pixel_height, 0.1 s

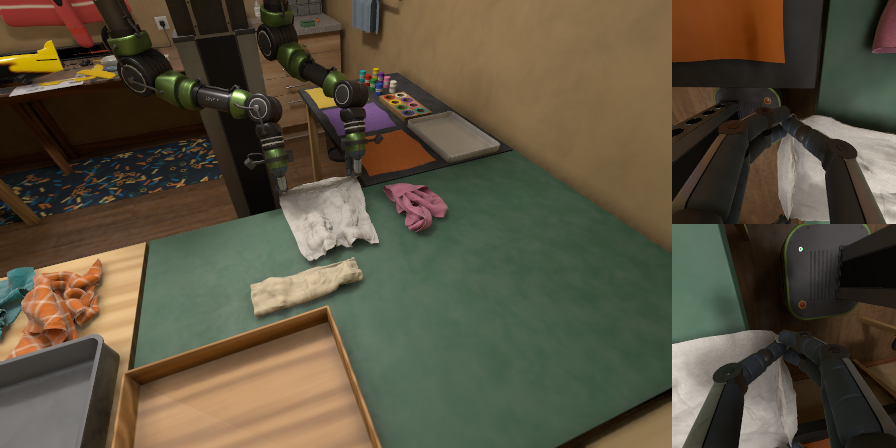R -186 563 735, -4 99 13, -32 -14 94, 0, tips 0 -6 145, 12 3 146, -12 6 146. L 34 563 808, -4 99 13, 22 14 -97, 0, tips 0 7 144, 12 -2 146, -12 -3 146. Base. Camera 600, -3 70 72, 100 4 0

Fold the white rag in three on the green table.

R281188040500500500500t500526484i500480489m500479489 L352171039t500475485i500519489m500521488 B500500500
